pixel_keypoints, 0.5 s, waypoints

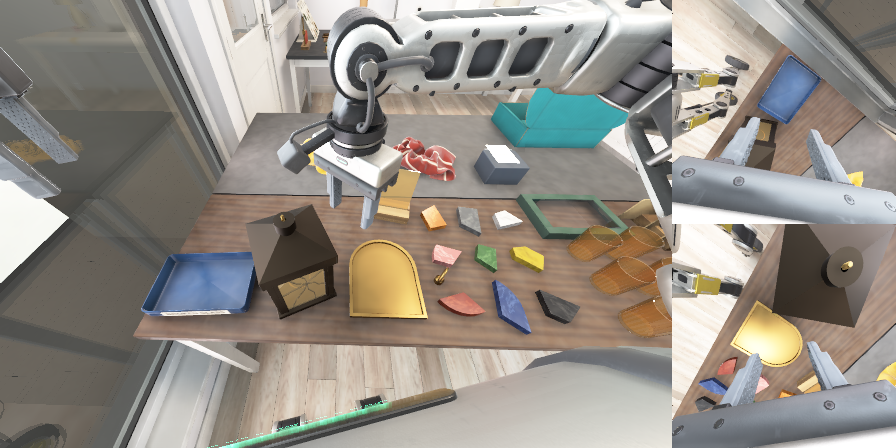R 24 -24 369, 0 63 77, -73 -53 44, 58. L -331 -65 260, 0 64 77, -39 -71 58, 60. Base. Head -11 50. Camera 1340, 0 -64 -77

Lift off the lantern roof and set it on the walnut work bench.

R423364466458489472429452476 L101217499227389499202447499 B500500500
